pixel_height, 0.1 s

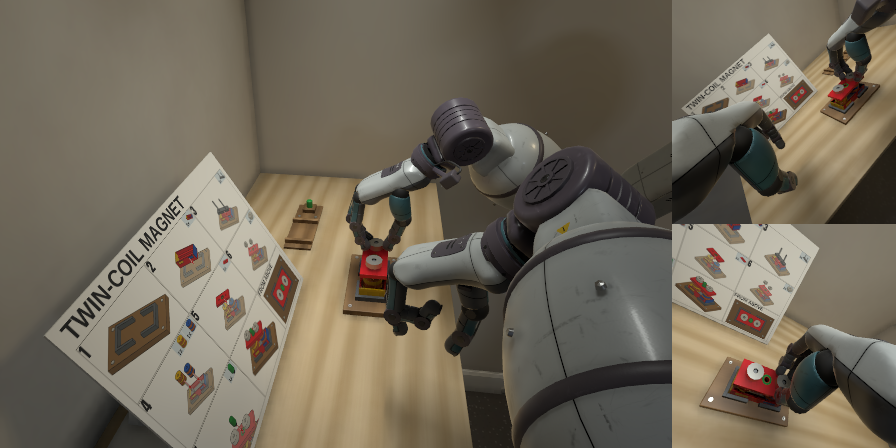R 80 479 698, -1 100 1, -95 -1 30, 20, tips 21 38 153, 34 78 155, 9 78 155. L 115 416 403, -1 100 0, 90 1 -43, 29, tips 22 -24 154, 22 -92 155, 9 -54 92. Base. Camera 570, 0 54 84, 100 0 0

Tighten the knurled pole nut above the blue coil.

R376239091500523500485t502522493i498488496m499488495 L425331154500500500501t500500500i500500500m500499500
